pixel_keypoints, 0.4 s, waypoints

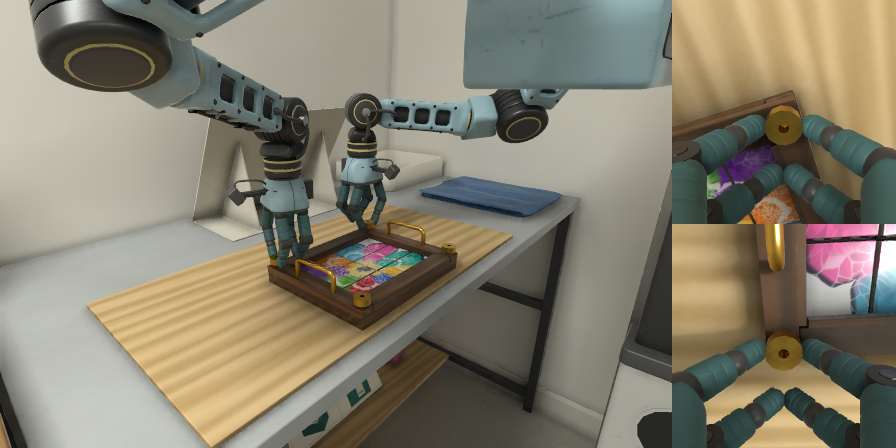R 54 -11 841, 1 94 34, -72 24 -65, 21, tips 19 -19 131, 19 19 131, -19 7 127, -19 -7 127. L -83 50 675, 1 94 34, -47 -30 83, 22, tips 19 19 131, 19 -19 131, -19 -8 128, -19 7 128. Base. Camera 332, -1 -94 -34

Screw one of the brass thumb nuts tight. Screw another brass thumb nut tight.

R523409480520489492525500471t500499499i500502500m500504500r500496500 L438438514429539489455539538t500502500i500498500m500492501r500508501 B500500500
